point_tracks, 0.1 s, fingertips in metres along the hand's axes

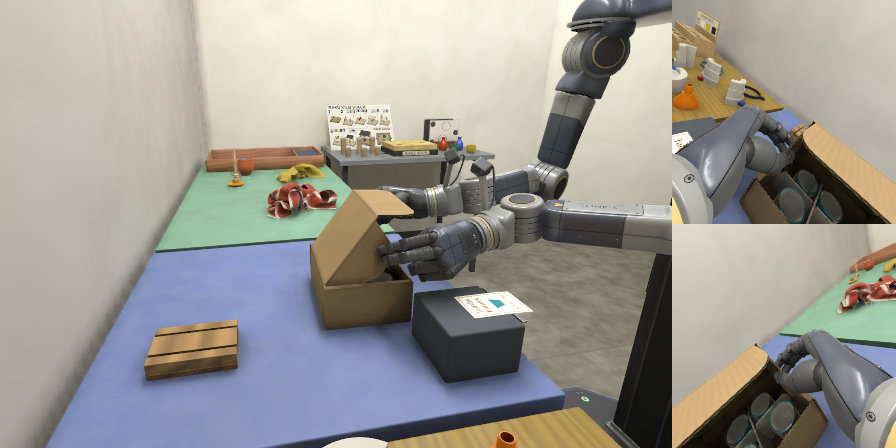R 53 -12 813, -78 50 -37, -59 -41 70, 1, tips 15 40 125, 24 57 126, 7 54 126, -10 43 56, -22 42 51. L 83 47 638, -90 27 33, 30 -14 94, 1, tips 16 -35 124, 24 -53 126, 7 -49 125, -10 -43 56, -22 -41 51. Base. Camera 374, -1 -95 -32
0: (404.7, 188.7, 0.857)
1: (364.8, 219.1, 0.806)
2: (358.3, 215.0, 0.820)
3 thumb: (0.015, 0.040, 0.125)
4 index: (0.024, 0.057, 0.126)
5 middle: (0.007, 0.054, 0.126)
6 ring: (-0.010, 0.043, 0.056)
7 little: (-0.022, 0.042, 0.051)
10: (465.0, 233.1, 0.598)
11: (388.9, 251.6, 0.647)
12: (386.5, 254.3, 0.628)
13 thumb: (0.016, -0.035, 0.124)
14 index: (0.024, -0.053, 0.126)
15 middle: (0.007, -0.049, 0.125)
16 ring: (-0.010, -0.043, 0.056)
17 little: (-0.022, -0.041, 0.051)
base: (0.000, 0.000, 0.000)

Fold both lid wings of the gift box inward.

0: (403.5, 190.2, 0.857)
1: (364.2, 221.6, 0.806)
2: (357.7, 217.6, 0.820)
6 ring: (-0.010, 0.042, 0.056)
10: (463.7, 235.0, 0.599)
11: (388.3, 254.1, 0.650)
12: (385.9, 256.9, 0.631)
13 thumb: (0.013, -0.051, 0.118)
14 index: (0.021, -0.042, 0.122)
15 middle: (0.006, -0.046, 0.123)
16 ring: (-0.010, -0.043, 0.055)
